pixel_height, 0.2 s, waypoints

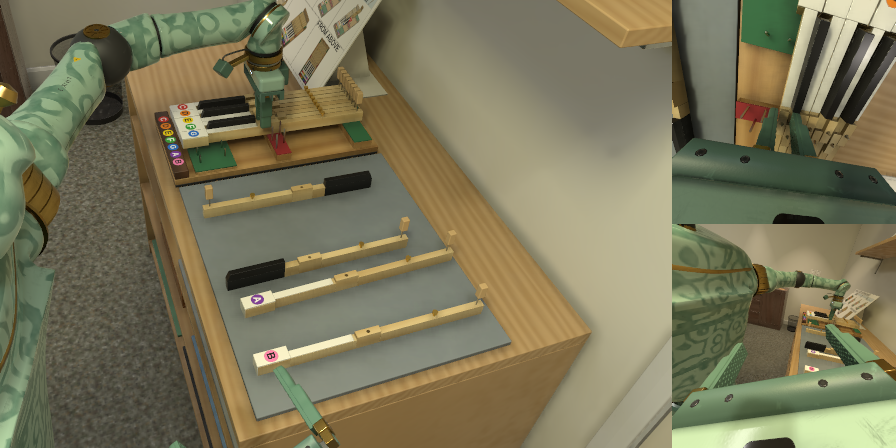R -41 573 318, -52 7 85, 78 -38 50, 110. L -70 737 1060, 2 100 0, -37 1 93, 18. Base. Camera 814, 7 69 72, 99 -10 0

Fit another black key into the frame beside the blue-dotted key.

R233417241 L263112089500500500500 B500500500
